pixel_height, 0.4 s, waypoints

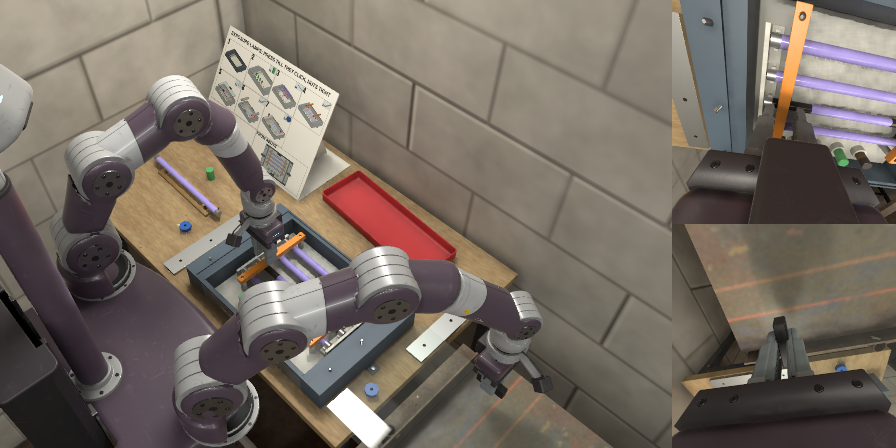R 282 1118 587, -1 100 -1, -72 -1 -69, 14. L -169 1171 940, -1 100 0, 70 0 -72, 27. Base. Camera 1241, -1 75 66, 100 1 0

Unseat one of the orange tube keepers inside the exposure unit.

R491381124499500502494 L265258050500500499481 B500500500
